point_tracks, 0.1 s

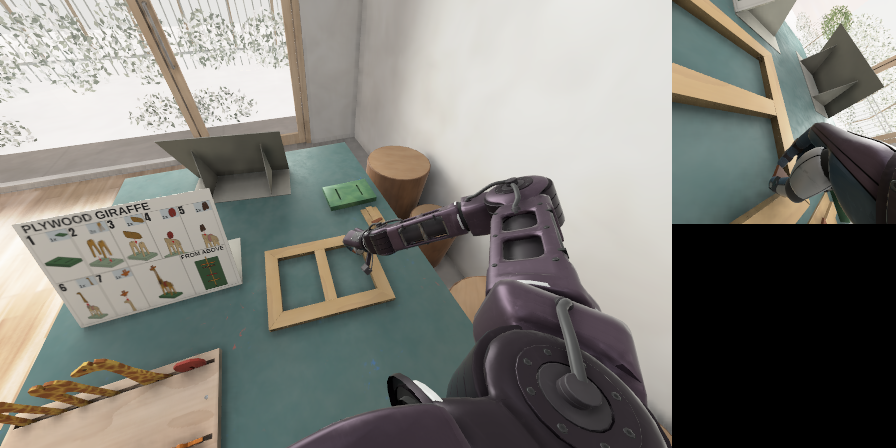R 61 88 729, 15 48 87, -80 -46 39, 5, tips 12 27 105, 13 54 105, 5 37 59, -8 35 52, -18 33 47. Base. Head -24 48. Camera 1444, 0 -67 -75
0: (350.5, 233.8, 0.625)
1: (356.9, 251.9, 0.724)
2: (350.4, 248.0, 0.734)
3: (0.012, 0.027, 0.105)
4: (0.013, 0.054, 0.105)
5: (0.005, 0.037, 0.059)
6: (-0.008, 0.035, 0.052)
7: (-0.018, 0.033, 0.047)
base: (0.000, 0.000, 0.000)
head: (-0.421, 0.839)

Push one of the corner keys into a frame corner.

0: (347.0, 236.7, 0.637)
1: (352.6, 252.8, 0.739)
2: (347.4, 250.0, 0.745)
3: (0.012, 0.031, 0.103)
4: (0.013, 0.050, 0.104)
5: (0.005, 0.036, 0.059)
7: (-0.017, 0.033, 0.048)
head: (-0.418, 0.839)
